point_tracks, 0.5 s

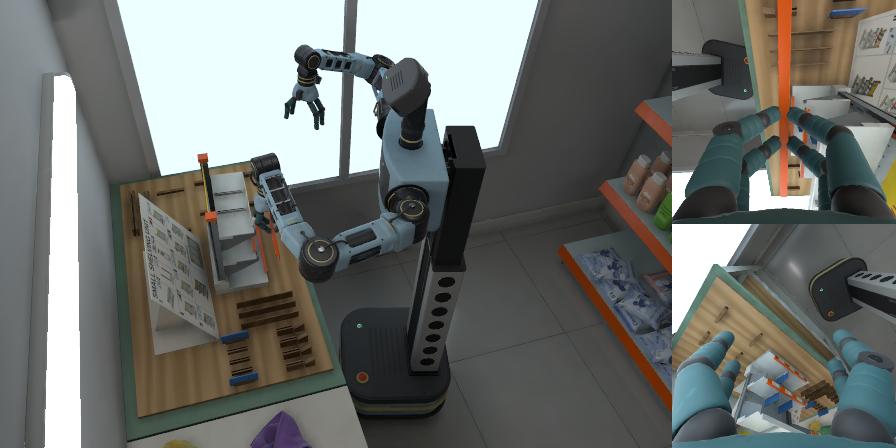R -108 -360 2092, -8 76 64, 88 36 -32, 103, tips 18 -60 131, 19 59 131, -19 59 131, -19 -59 131. L -188 2 1787, 0 69 72, -98 16 -15, 3, tips 18 10 131, 19 -10 131, -19 -9 130, -19 10 130. Base. Camera 1611, 2 -68 -73
0: (305.1, 85.5, 2.015)
1: (288.0, 112.0, 2.111)
2: (318.9, 123.0, 2.072)
3: (0.018, -0.060, 0.131)
4: (0.019, 0.059, 0.131)
5: (-0.019, 0.059, 0.131)
6: (-0.019, -0.059, 0.131)
10: (267.4, 193.8, 1.700)
11: (266.6, 224.2, 1.785)
12: (274.4, 223.0, 1.789)
13: (0.018, 0.010, 0.131)
14: (0.019, -0.010, 0.131)
15: (-0.019, -0.009, 0.130)
16: (-0.019, 0.010, 0.130)
base: (0.000, 0.000, 0.000)

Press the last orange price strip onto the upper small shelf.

0: (305.1, 85.4, 2.015)
1: (287.9, 111.9, 2.111)
2: (319.0, 122.9, 2.072)
4: (0.019, 0.059, 0.132)
6: (-0.019, -0.060, 0.131)
10: (250.7, 163.3, 1.775)
11: (250.8, 193.6, 1.860)
12: (257.3, 192.7, 1.864)
13: (0.018, -0.017, 0.116)
14: (0.019, 0.031, 0.097)
15: (-0.019, 0.029, 0.100)
16: (-0.019, -0.028, 0.101)
